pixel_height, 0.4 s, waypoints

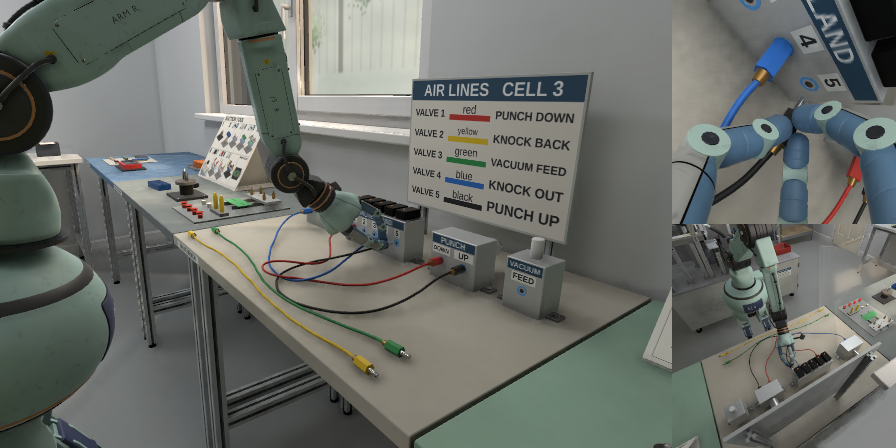R 86 296 906, 71 65 29, 65 -43 -63, 7, tips 0 -3 144, 13 7 146, -8 15 149. Base. Camera 349, 0 28 96, 100 0 0

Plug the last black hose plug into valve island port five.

R380239052499496502493t500514491i500500500m508483494 B500500500
